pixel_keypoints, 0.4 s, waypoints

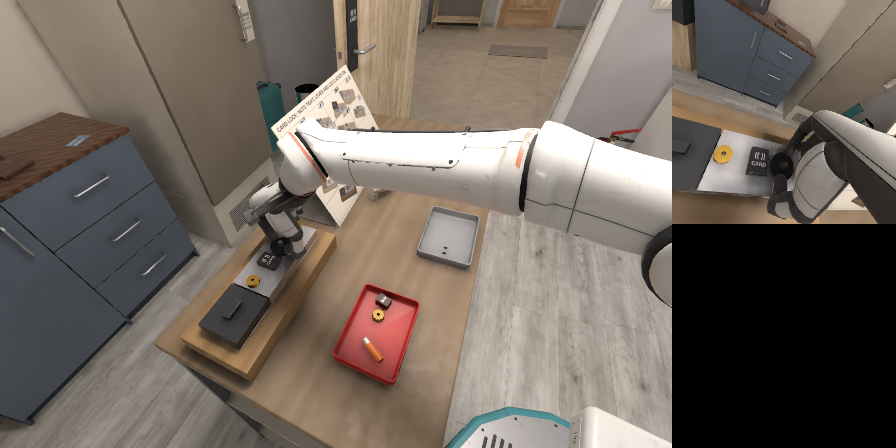R -117 50 679, 10 76 64, -69 -41 60, 22, tips 24 37 155, 24 96 156, 9 64 89, -14 60 80, -31 60 73. Base. Camera 581, -7 -71 -70

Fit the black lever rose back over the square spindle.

R434467498453540495440525501t500497500i500503500m500500500r500500500l501500500 B500500500
